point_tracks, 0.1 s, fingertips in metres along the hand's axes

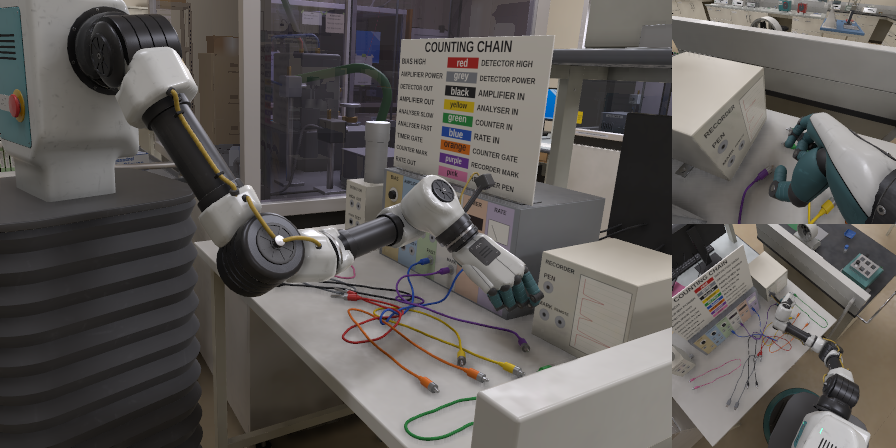R 301 129 947, 43 76 49, 50 25 -83, 16, tips 17 25 106, 17 69 107, 6 44 74, -10 40 66, -21 39 60. Base. Camera 1266, 3 -96 -27
0: (495.3, 247.8, 0.888)
1: (508.1, 297.0, 0.962)
2: (524.6, 305.0, 0.933)
3 thumb: (0.017, 0.025, 0.106)
4 index: (0.017, 0.069, 0.107)
5 middle: (0.006, 0.044, 0.074)
6 ring: (-0.010, 0.040, 0.066)
7 little: (-0.021, 0.039, 0.060)
base: (0.000, 0.000, 0.000)

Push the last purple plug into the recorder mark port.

0: (497.7, 249.2, 0.888)
1: (508.2, 298.8, 0.963)
2: (525.6, 306.5, 0.934)
5 middle: (0.006, 0.044, 0.073)
